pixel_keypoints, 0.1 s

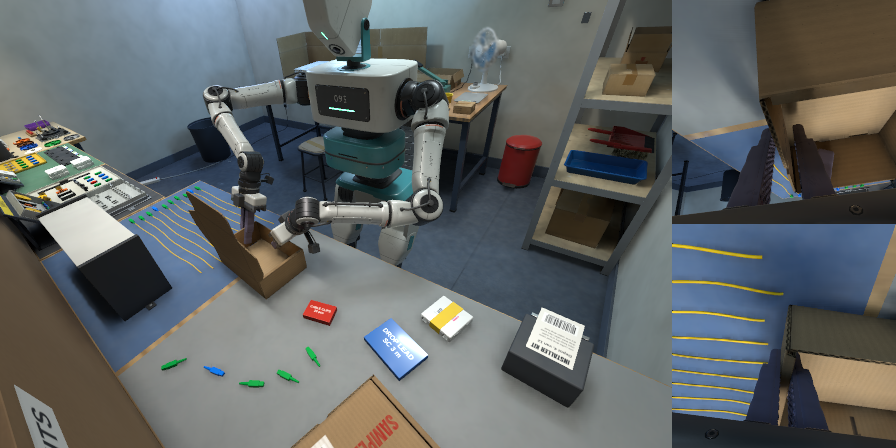R -299 50 1018, -16 92 36, 73 35 -59, 8. L -182 58 978, -43 34 84, -68 49 -55, 22. Base. Camera 660, -11 -79 -60

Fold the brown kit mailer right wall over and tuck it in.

R412470501409519497411522503 L456504483440527485450517485 B500500500
